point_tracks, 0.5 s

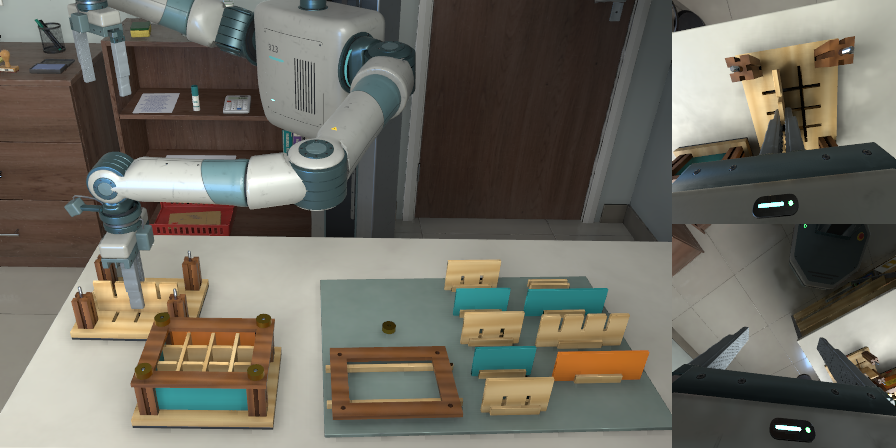R -516 -317 1438, -1 85 53, 77 34 -54, 128. L -372 142 1202, 0 85 53, 2 -53 85, 6. Base. Camera 801, 1 -85 -52
0: (95.6, 28.0, 1.375)
1: (87.0, 74.8, 1.477)
2: (125.2, 89.4, 1.398)
10: (126.7, 245.7, 1.138)
11: (139.4, 294.4, 1.213)
12: (135.5, 302.9, 1.191)
base: (0.000, 0.000, 0.000)

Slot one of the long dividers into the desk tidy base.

0: (95.6, 28.0, 1.374)
1: (86.9, 74.8, 1.477)
2: (125.1, 89.5, 1.398)
10: (127.5, 249.5, 1.142)
11: (139.7, 298.6, 1.215)
12: (136.7, 305.3, 1.198)
